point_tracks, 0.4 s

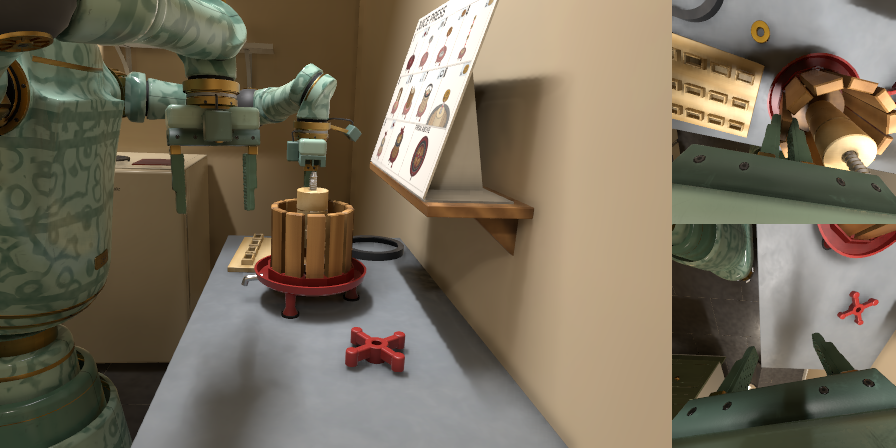R -156 -28 624, 1 99 13, 92 -6 39, 76. L -52 -45 932, -5 97 24, 13 24 -96, 11. Base. Camera 362, 4 -97 -24
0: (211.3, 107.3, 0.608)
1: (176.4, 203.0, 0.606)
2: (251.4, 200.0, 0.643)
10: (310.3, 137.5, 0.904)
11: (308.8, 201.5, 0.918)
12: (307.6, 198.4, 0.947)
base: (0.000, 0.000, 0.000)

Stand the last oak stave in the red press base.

0: (211.5, 107.3, 0.609)
1: (176.6, 203.0, 0.606)
2: (251.5, 200.0, 0.643)
10: (310.2, 142.1, 0.906)
11: (308.8, 205.3, 0.925)
12: (308.0, 203.2, 0.944)
